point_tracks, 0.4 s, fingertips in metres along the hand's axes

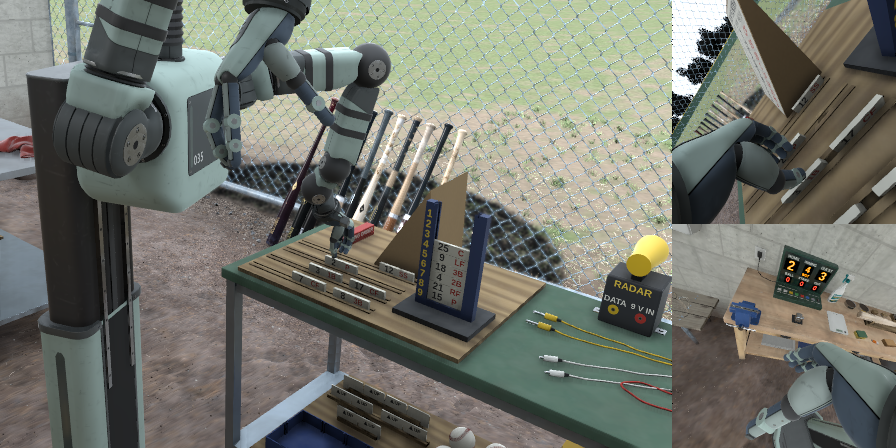R -52 -81 643, 39 91 17, -86 42 -30, 81, tips 13 -10 103, 18 89 104, 3 90 105, -11 90 102. L 8 66 1656, -10 93 36, -60 24 -76, 26, tips 13 -20 104, 17 -58 105, 3 -58 105, -11 -58 102. Base. Camera 766, 7 -93 -37
0: (225.4, 11.4, 0.623)
1: (325.4, 115.0, 0.658)
2: (229.9, 156.4, 0.628)
3 thumb: (0.013, -0.010, 0.103)
4 index: (0.018, 0.089, 0.104)
5 middle: (0.003, 0.090, 0.105)
6 ring: (-0.011, 0.090, 0.102)
10: (343.8, 203.5, 1.612)
11: (332.8, 253.0, 1.638)
12: (344.2, 248.0, 1.673)
13 thumb: (0.013, -0.020, 0.104)
14 index: (0.017, -0.058, 0.105)
15 middle: (0.003, -0.058, 0.105)
16 ring: (-0.011, -0.058, 0.102)
base: (0.000, 0.000, 0.000)

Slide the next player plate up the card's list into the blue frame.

0: (225.6, 11.2, 0.624)
1: (325.6, 114.6, 0.659)
2: (230.2, 156.1, 0.629)
10: (329.7, 212.7, 1.644)
11: (320.9, 261.5, 1.671)
12: (332.5, 255.8, 1.705)
13 thumb: (0.013, -0.020, 0.105)
14 index: (0.017, -0.059, 0.105)
